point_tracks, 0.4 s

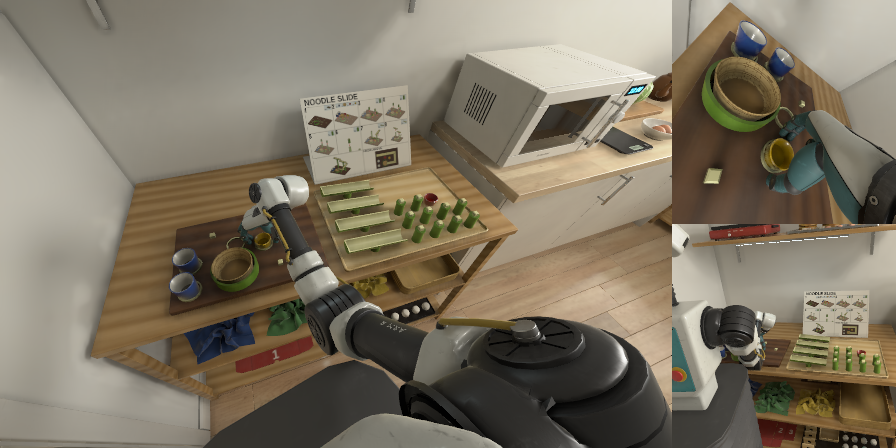R -219 45 767, -3 60 80, -100 -4 0, 62, tips 15 8 124, 24 85 126, 7 85 126, -10 41 63, -22 39 58. Base. Head -29 47. Camera 1451, 2 -66 -75
0: (251.9, 213.0, 0.671)
1: (275.1, 238.8, 0.767)
2: (247.5, 237.7, 0.767)
3: (0.015, 0.008, 0.124)
4: (0.024, 0.085, 0.126)
5: (0.007, 0.085, 0.126)
6: (-0.010, 0.041, 0.063)
7: (-0.022, 0.039, 0.058)
base: (0.000, 0.000, 0.000)
head: (-0.499, 0.819)

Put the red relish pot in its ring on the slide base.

0: (251.1, 208.3, 0.660)
1: (274.8, 235.2, 0.756)
2: (246.7, 233.9, 0.756)
4: (0.024, 0.086, 0.125)
6: (-0.010, 0.040, 0.065)
7: (-0.021, 0.039, 0.059)
